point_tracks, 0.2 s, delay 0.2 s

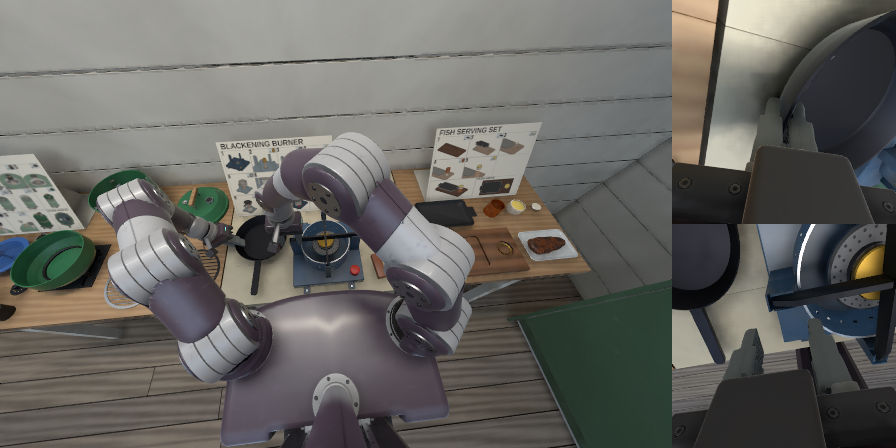R -141 50 702, 1 51 86, 100 -8 4, 44. L -372 76 870, 45 36 82, 86 -43 -29, 9. Base. Camera 805, 0 -52 -86
0: (281.9, 218.5, 0.599)
1: (279.8, 239.7, 0.700)
2: (300.2, 238.0, 0.703)
10: (211.2, 232.5, 0.772)
11: (241.9, 241.1, 0.866)
12: (236.4, 244.1, 0.874)
base: (0.000, 0.000, 0.000)

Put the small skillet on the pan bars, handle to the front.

0: (250.9, 237.8, 0.592)
1: (253.2, 256.3, 0.694)
2: (273.9, 254.7, 0.696)
10: (211.3, 232.7, 0.773)
11: (241.2, 241.6, 0.868)
12: (237.4, 243.7, 0.874)
